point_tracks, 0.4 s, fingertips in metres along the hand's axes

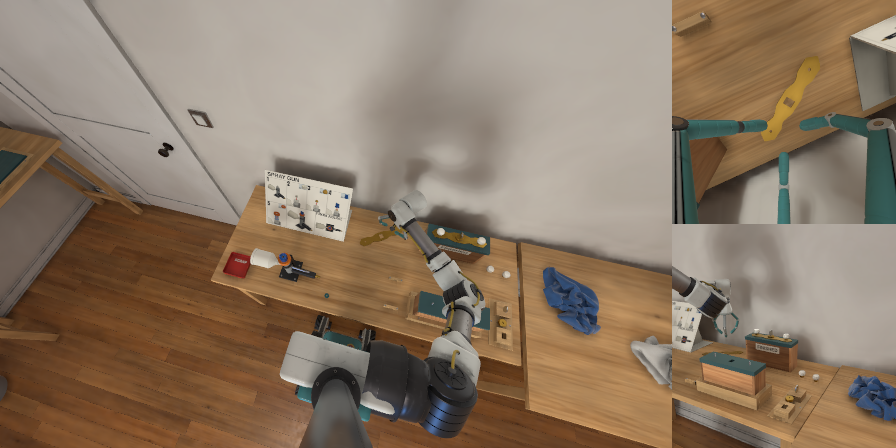R 267 15 1254, -7 32 95, -36 -89 27, 51, tips 0 -32 180, 27 16 181, -27 16 180. Base. Camera 1246, 0 -45 -89
0: (398.6, 217.5, 1.141)
1: (394.3, 232.8, 1.245)
2: (388.0, 219.5, 1.264)
3 thumb: (0.000, -0.032, 0.180)
4 index: (0.027, 0.016, 0.181)
5 middle: (-0.027, 0.016, 0.180)
base: (0.000, 0.000, 0.000)

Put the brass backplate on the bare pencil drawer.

0: (383.8, 221.2, 1.235)
1: (383.1, 238.1, 1.328)
2: (376.9, 225.4, 1.359)
3 thumb: (0.000, -0.034, 0.178)
4 index: (0.030, 0.017, 0.178)
5 middle: (-0.030, 0.017, 0.177)
